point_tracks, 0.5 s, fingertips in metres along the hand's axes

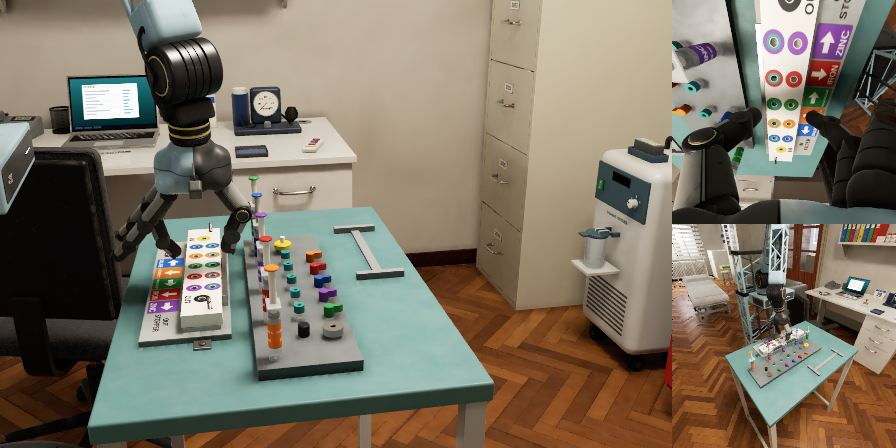R -214 30 1078, -1 87 48, -99 7 -15, 60, tips 0 -43 176, 30 121 161, 0 41 178, -30 120 161. Camera 466, -1 -94 -34
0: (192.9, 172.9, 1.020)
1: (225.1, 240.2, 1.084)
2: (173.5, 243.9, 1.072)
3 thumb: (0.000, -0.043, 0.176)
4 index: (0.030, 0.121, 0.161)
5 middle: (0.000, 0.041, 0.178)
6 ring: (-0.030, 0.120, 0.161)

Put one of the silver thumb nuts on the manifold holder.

0: (223.7, 116.2, 0.946)
1: (243.8, 192.2, 1.013)
2: (205.8, 199.0, 0.984)
3 thumb: (0.000, -0.034, 0.176)
4 index: (0.030, 0.125, 0.157)
5 middle: (0.000, 0.031, 0.178)
6 ring: (-0.030, 0.125, 0.157)
